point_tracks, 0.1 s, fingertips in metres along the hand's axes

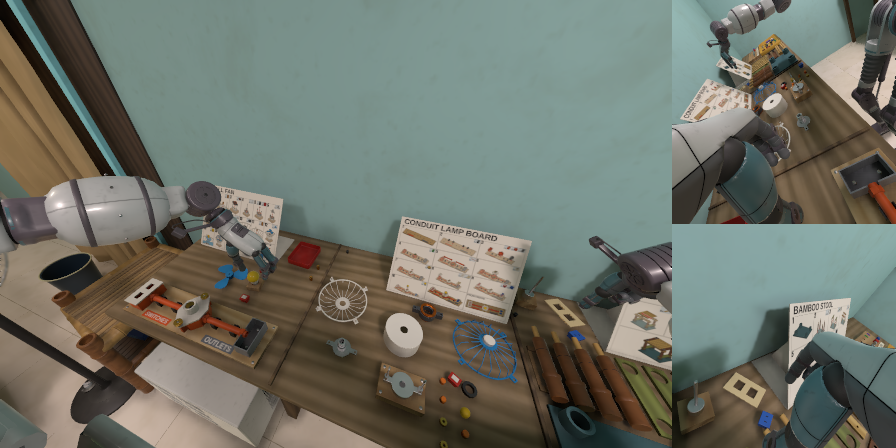R 745 215 627, -2 71 70, 98 -11 14, 50, tips 22 10 153, 22 106 154, 9 54 93. L -255 141 696, 0 79 61, -97 -15 20, 64, tips 21 -16 153, 34 -100 155, 9 -100 154. Base. Camera 1551, 0 -80 -60
0: (643.3, 276.3, 0.543)
1: (590.8, 301.7, 0.622)
2: (611.4, 297.7, 0.632)
3 thumb: (0.022, 0.010, 0.153)
4 index: (0.022, 0.106, 0.154)
5 middle: (0.009, 0.054, 0.093)
10: (243.4, 239.2, 0.623)
11: (241.0, 265.7, 0.704)
12: (265.3, 270.9, 0.687)
13 thumb: (0.021, -0.016, 0.153)
14 index: (0.034, -0.100, 0.155)
15 middle: (0.009, -0.100, 0.154)
base: (0.000, 0.000, 0.000)

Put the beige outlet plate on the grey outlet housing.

0: (643.8, 276.6, 0.543)
1: (591.2, 301.9, 0.622)
2: (611.6, 298.0, 0.632)
10: (243.8, 239.2, 0.622)
11: (241.3, 265.7, 0.703)
12: (265.7, 270.9, 0.686)
13 thumb: (0.021, -0.015, 0.153)
14 index: (0.034, -0.101, 0.155)
15 middle: (0.009, -0.101, 0.154)
base: (0.000, -0.011, 0.000)
